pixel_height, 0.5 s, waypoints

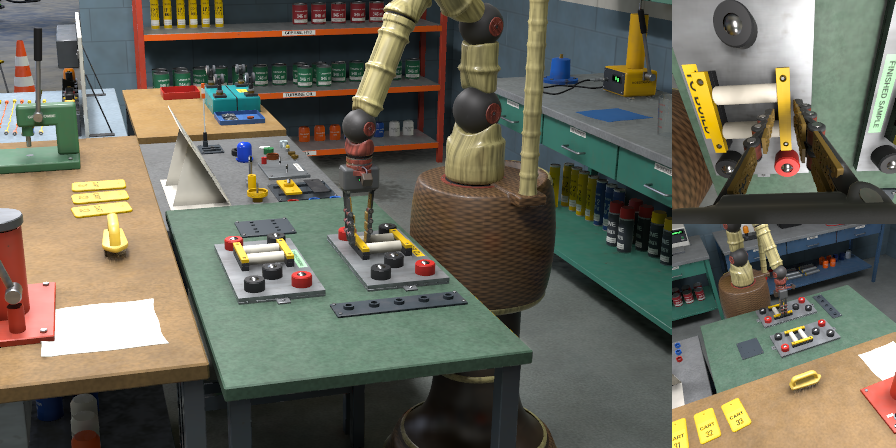R 57 778 2320, 0 100 1, -97 1 -25, 28. Base. Camera 832, 0 31 95, 100 0 0

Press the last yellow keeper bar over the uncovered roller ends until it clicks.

R358205130500500500541 B500500500
